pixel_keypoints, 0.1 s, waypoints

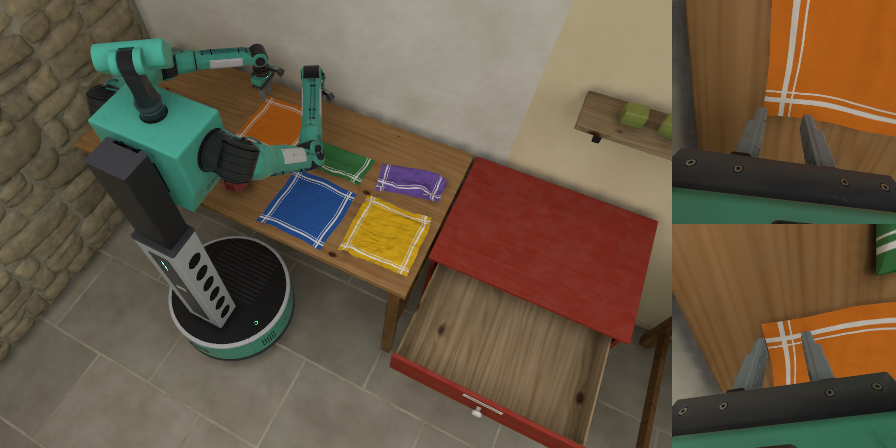R -87 -475 2099, 4 53 85, -46 76 -45, 38. L -308 -575 2169, 4 53 85, -46 76 -45, 38. Base. Camera 2385, -4 -52 -85

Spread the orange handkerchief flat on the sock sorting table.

R477303502482328502476341502 L425274502427312502433300502 B500501500
